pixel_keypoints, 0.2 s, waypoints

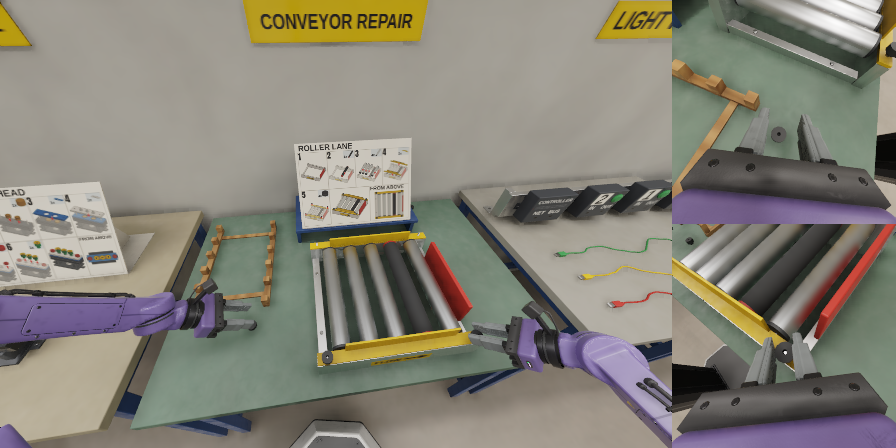R 354 275 562, -58 18 79, 61 -54 58, 26. L -247 253 619, 68 30 67, 38 64 -67, 41. Base. Camera 685, 0 -73 -69

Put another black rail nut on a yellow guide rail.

R701679504638670510640654496 L363633501411650501409620501 B500500500
